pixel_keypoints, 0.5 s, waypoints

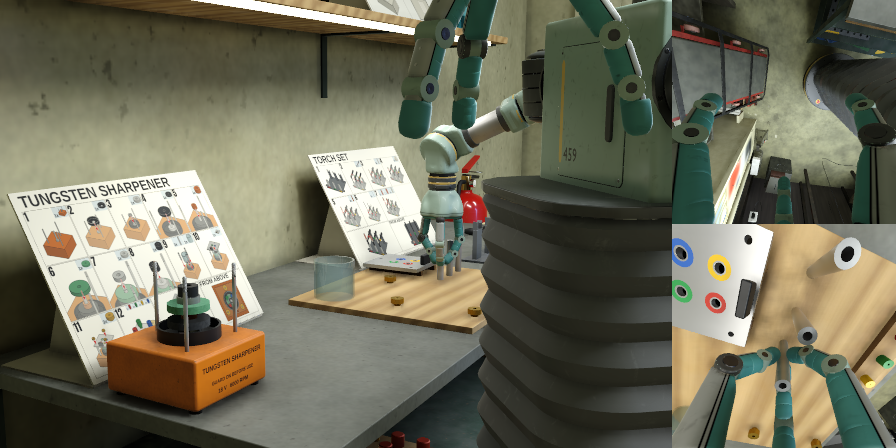R 225 74 1665, 1 99 16, 75 10 -65, 9, tips 0 -13 146, 11 6 146, -11 6 146. L 111 -73 514, 1 99 16, -16 -16 97, 142, tips 0 82 147, 71 -41 147, -71 -41 147. Base. Camera 397, 0 -99 -16

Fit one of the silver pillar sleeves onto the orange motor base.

R604447498600529496607531500t500506497i492496495m508495496 L671099500
